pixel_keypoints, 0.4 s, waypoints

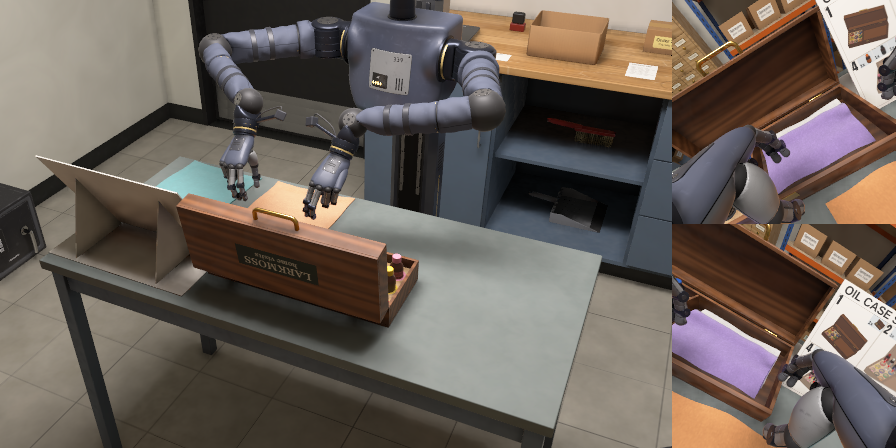R -223 -89 1837, 16 87 46, -43 48 -76, 56, tips 15 11 125, 24 82 125, 6 82 125, -10 40 66, -22 39 60. L -46 -43 1766, -15 79 59, 43 -49 76, 56, tips 15 -12 125, 24 -82 125, 6 -82 125, -10 -41 66, -21 -39 59. Base. Camera 1885, -1 -83 -56

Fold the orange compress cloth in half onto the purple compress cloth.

R412372561429423559414443558t500500500i500500500m500500500l500500500 L492397564493445562479466561t500500500i500500500m500500500l499500500 B500500500
